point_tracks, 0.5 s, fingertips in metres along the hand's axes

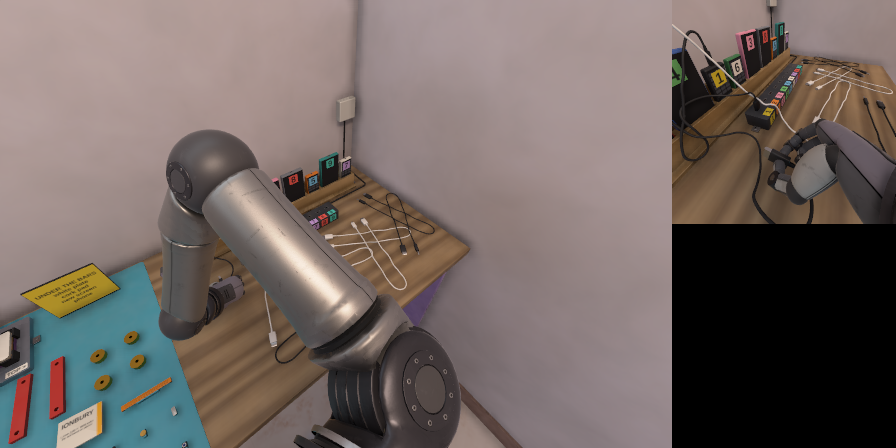R -272 147 656, -51 17 84, 80 -28 54, 0, tips 14 30 91, 16 46 91, 6 38 52, -8 36 46. Base. Head -63 46. Camera 1492, 0 -69 -72
0: (231.6, 285.7, 0.555)
1: (217.7, 286.0, 0.651)
2: (226.2, 282.7, 0.662)
3 thumb: (0.014, 0.030, 0.091)
4 index: (0.016, 0.046, 0.091)
5 middle: (0.006, 0.038, 0.052)
6 ring: (-0.008, 0.036, 0.046)
base: (0.000, 0.000, 0.000)
head: (-1.102, 0.809)

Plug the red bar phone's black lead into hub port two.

0: (236.5, 288.3, 0.565)
1: (224.4, 261.0, 0.658)
2: (231.9, 264.1, 0.669)
3 thumb: (0.015, 0.043, 0.084)
4 index: (0.018, 0.035, 0.084)
